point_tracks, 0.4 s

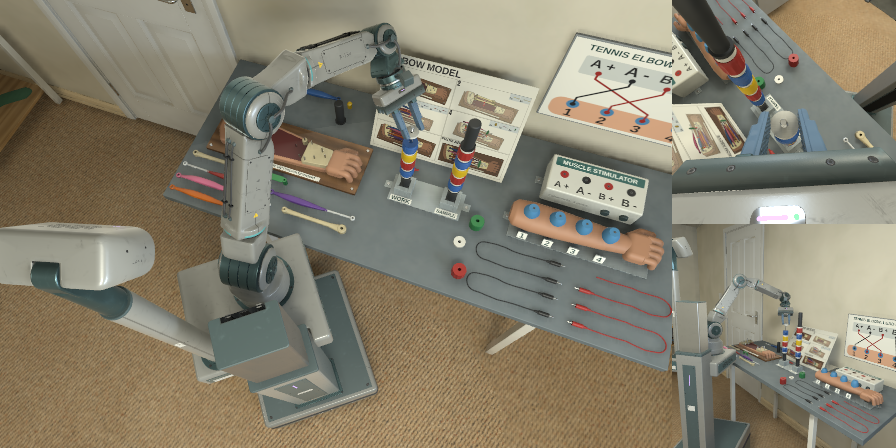R 186 -229 1169, 42 78 46, -83 54 -16, 32. Base. Camera 1324, -8 -39 -92
0: (393.6, 83.5, 1.114)
1: (420.2, 123.3, 1.173)
2: (403.0, 134.1, 1.165)
base: (0.000, 0.000, 0.000)

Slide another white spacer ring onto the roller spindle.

0: (390.5, 92.6, 1.156)
1: (416.6, 131.8, 1.207)
2: (403.1, 140.4, 1.200)
